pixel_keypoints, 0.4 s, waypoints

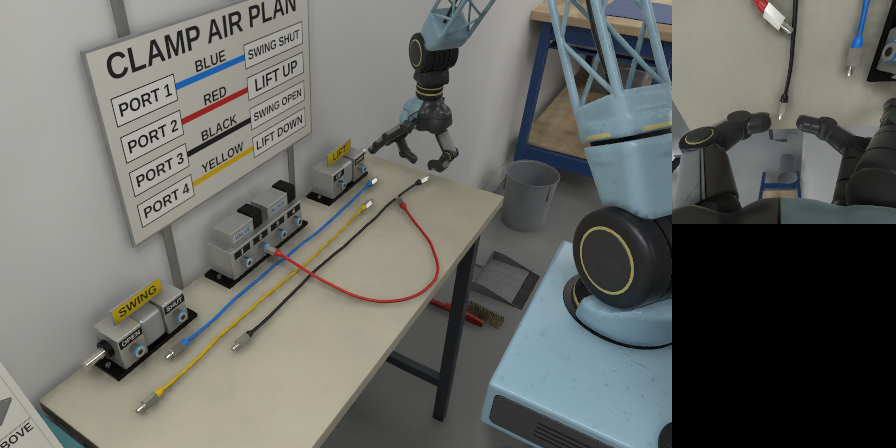R 208 -144 1351, 1 81 59, -78 -36 50, 31, tips 0 -28 158, 30 125 157, 0 26 160, -30 123 159. Camera 726, 0 -81 -58

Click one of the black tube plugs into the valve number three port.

R587370521590441520576430519t500499500i500500500m500500500r500502498
